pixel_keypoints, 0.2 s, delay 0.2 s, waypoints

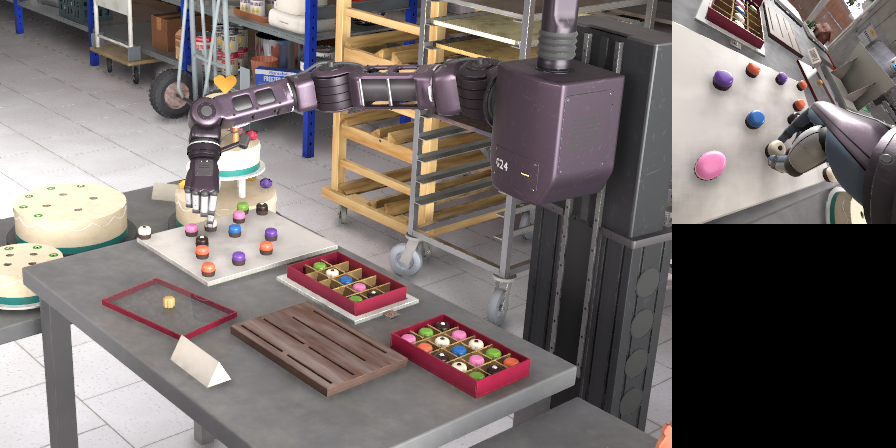R -240 -8 2144, -3 93 37, 6 38 -93, 11, tips 13 21 104, 13 54 106, 5 36 60, -8 34 53, -18 33 48. Base. Camera 828, 3 -93 -37

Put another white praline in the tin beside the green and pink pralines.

R374396498375482496374488500t500503499i500497499m500500500r500500499l500500500 B500500500
